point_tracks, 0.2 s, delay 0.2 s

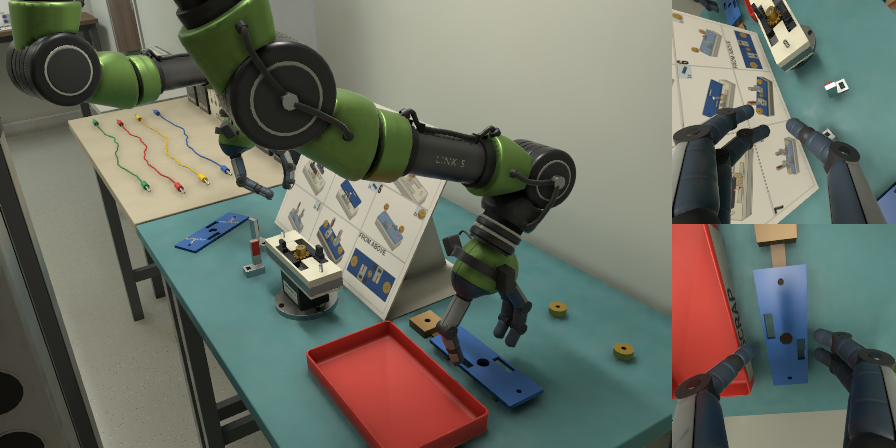R 193 157 847, 7 89 45, 87 -27 40, 65, tips 0 -42 145, 12 40 147, -12 40 146. L -116 -65 1161, 50 86 -8, -83 50 25, 25, tips 0 11 146, 12 -40 147, -12 -23 147. Base. Camera 584, -7 -89 -45
0: (483.9, 263.5, 0.793)
1: (455.3, 353.3, 0.830)
2: (505.4, 330.9, 0.864)
3: (0.000, -0.042, 0.145)
4: (0.012, 0.040, 0.147)
5: (-0.012, 0.040, 0.146)
10: (238.6, 130.7, 1.170)
11: (261.0, 193.5, 1.166)
12: (281.2, 180.5, 1.155)
13: (0.000, 0.011, 0.146)
14: (0.012, -0.040, 0.147)
15: (-0.012, -0.023, 0.147)
base: (0.000, 0.000, 0.000)

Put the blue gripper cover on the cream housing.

0: (484.0, 266.9, 0.795)
1: (455.5, 356.3, 0.832)
2: (505.5, 333.9, 0.866)
4: (0.012, 0.041, 0.146)
5: (-0.012, 0.041, 0.146)
10: (239.1, 130.7, 1.170)
11: (261.5, 193.5, 1.167)
12: (281.6, 180.6, 1.156)
14: (0.012, -0.041, 0.147)
15: (-0.012, -0.022, 0.147)
